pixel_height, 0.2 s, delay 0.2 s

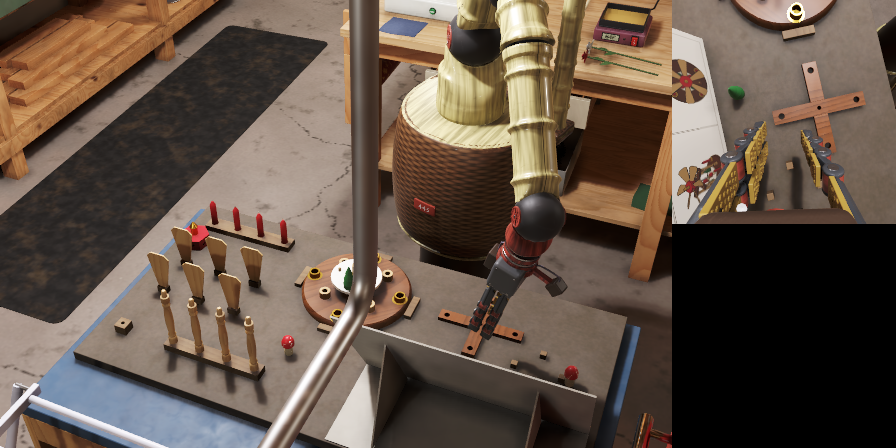R 254 1115 1127, -18 97 16, 57 -3 82, 42. Base. Camera 1245, -2 62 79, 100 3 0

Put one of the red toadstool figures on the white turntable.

R540338115496468495500 B500500500
